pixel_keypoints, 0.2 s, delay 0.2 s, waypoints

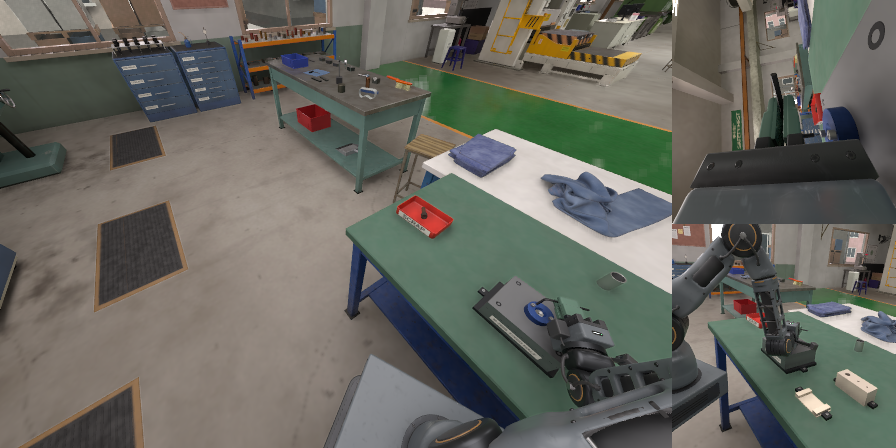R 574 202 558, 33 -69 65, 0 69 73, 4. Base. Camera 684, 0 -68 -73

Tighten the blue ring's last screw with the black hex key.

R774699483736614498731618488 B500500501
